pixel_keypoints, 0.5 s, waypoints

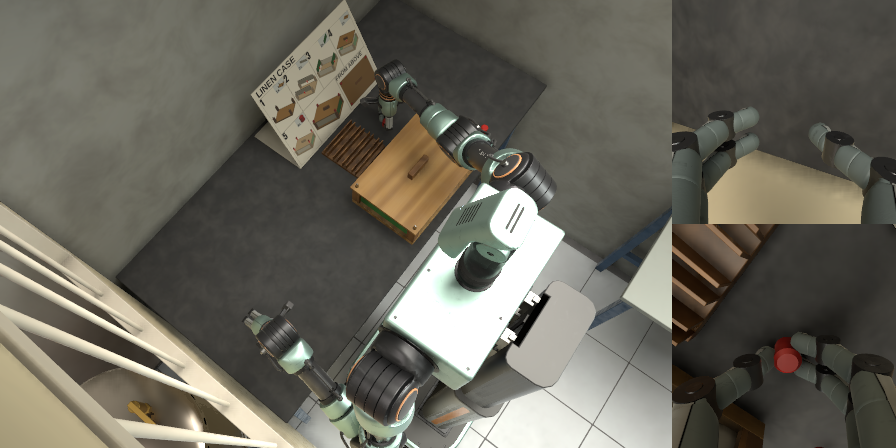R 158 -323 1794, 2 38 93, -12 -92 38, 11, tips 0 -14 145, 12 14 146, -12 14 146. L -181 261 1422, -25 10 96, 76 63 13, 40, tips 0 29 145, 12 -28 147, -12 -28 147. Base. Camera 2368, -2 -38 -93

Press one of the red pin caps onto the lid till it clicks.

R559279431556321436556312434t500524487i500481492m500479491 L434660500437666500417642500t500500500i500500500m500499500 B500500500
